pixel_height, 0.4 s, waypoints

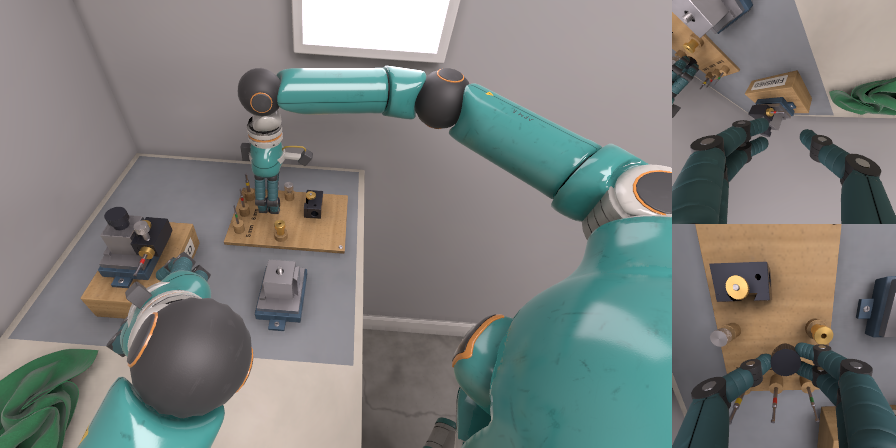R -109 517 545, -1 100 0, -3 0 -100, 23, tips 0 -20 144, 12 20 146, -12 19 146. L -198 384 231, -50 65 57, -57 25 -79, 34, tips 0 26 146, 12 -25 147, -12 -25 147. Base. Camera 587, 3 73 68, 100 -4 0

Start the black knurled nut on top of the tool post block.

R271213100501412500485t500514495i500488496m500488496 L155298201500500500501t500501499i500500500m500500500 B499500500
